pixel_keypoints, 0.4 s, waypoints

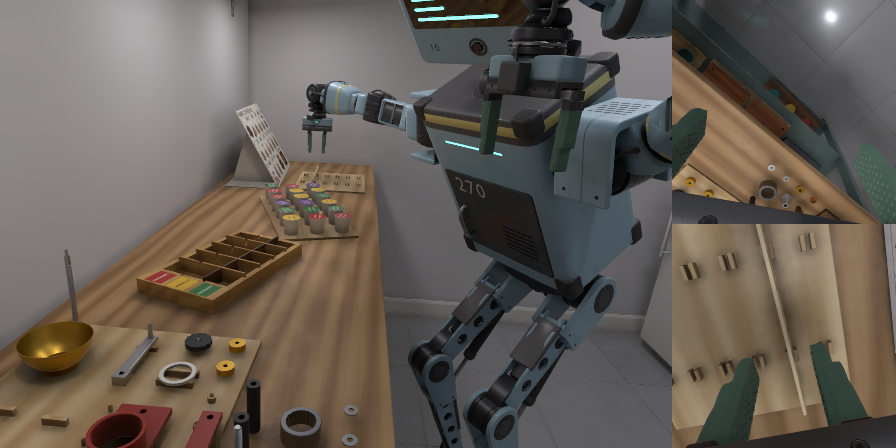R -74 -285 1799, -5 95 30, -100 -6 3, 40. L 244 -94 622, -5 95 31, 45 30 -84, 110. Base. Camera 421, 5 -95 -31

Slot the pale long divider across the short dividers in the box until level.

R480357504484405504473404504 B500500500
